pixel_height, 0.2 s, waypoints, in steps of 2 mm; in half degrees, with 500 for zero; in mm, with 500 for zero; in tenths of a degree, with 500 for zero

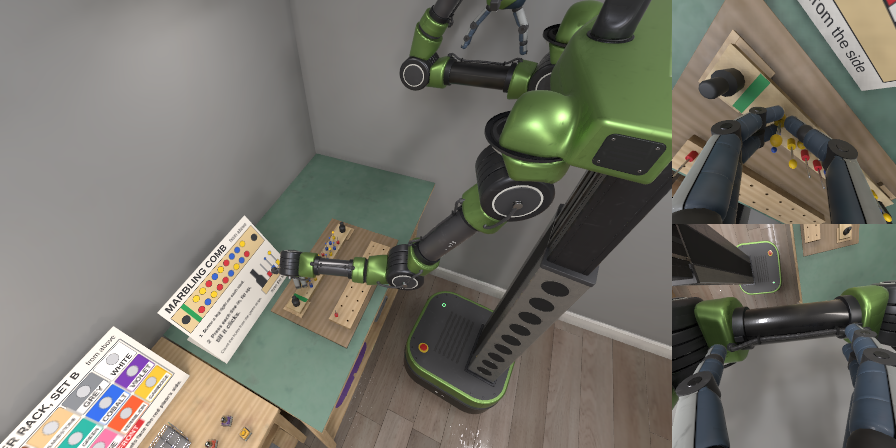R 389 372 915, 0 100 0, -83 0 55, 126, tips 0 -75 146, 12 74 147, -12 74 147. L -228 1029 612, 1 100 0, -22 1 98, 1, tips 0 9 145, 12 -9 146, -12 -10 146. Base. Camera 1898, -7 76 65, 100 9 0

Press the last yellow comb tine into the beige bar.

R493044763 L301281432500500501499t500495498i500502499m500505498 B500500500
